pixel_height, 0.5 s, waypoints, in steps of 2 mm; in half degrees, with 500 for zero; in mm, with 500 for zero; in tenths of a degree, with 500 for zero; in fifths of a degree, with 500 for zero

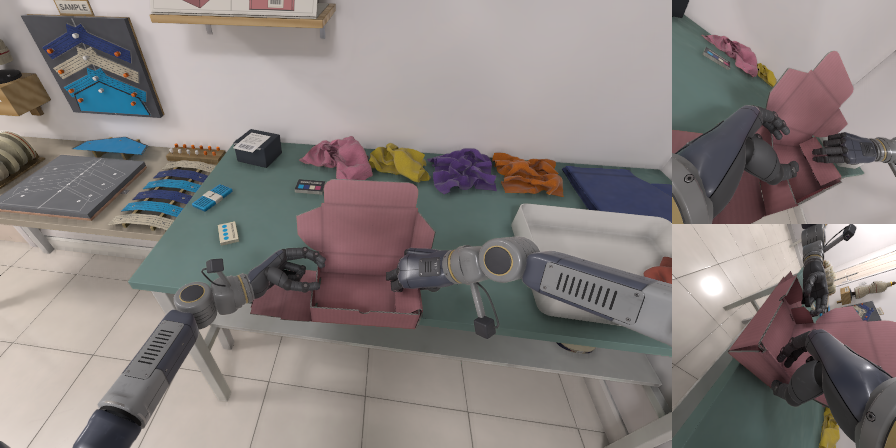R 158 565 431, 5 88 47, -99 0 11, 29, tips 15 25 124, 24 69 125, 6 69 125, -10 41 67, -22 40 56. L -42 538 442, 98 13 -13, -14 5 -99, 45, tips 15 -17 124, 24 -77 125, 6 -77 125, -10 -41 64, -21 -40 59. Base. Head 8 42. Camera 1418, 0 67 74, 100 0 0

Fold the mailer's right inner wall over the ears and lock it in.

R387267450491502504518t500490501i499508500m500509500r500499500l500500502 L296272445530501556499t500500500i500501500m500501500r500500501l500501501 B500500500 E500500
